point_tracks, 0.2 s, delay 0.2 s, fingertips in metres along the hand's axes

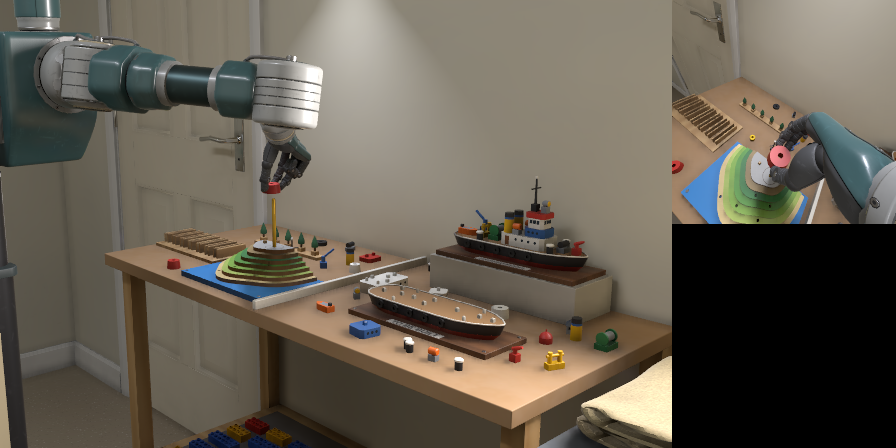R -130 -83 1676, -31 86 41, 54 -19 82, 29, tips 15 22 124, 24 66 125, 6 67 125, -10 43 56, -22 41 51. Base. Camera 1279, 0 -98 -21
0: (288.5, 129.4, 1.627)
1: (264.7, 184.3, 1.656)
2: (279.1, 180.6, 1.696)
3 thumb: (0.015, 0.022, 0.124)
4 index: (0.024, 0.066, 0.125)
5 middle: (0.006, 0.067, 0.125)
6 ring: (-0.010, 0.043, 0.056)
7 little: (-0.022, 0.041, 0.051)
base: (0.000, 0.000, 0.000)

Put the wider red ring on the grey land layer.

0: (289.3, 132.6, 1.631)
1: (268.4, 187.1, 1.664)
2: (278.1, 184.6, 1.692)
3 thumb: (0.016, 0.034, 0.122)
4 index: (0.023, 0.060, 0.124)
5 middle: (0.006, 0.062, 0.124)
6 ring: (-0.010, 0.044, 0.055)
7 little: (-0.021, 0.041, 0.052)
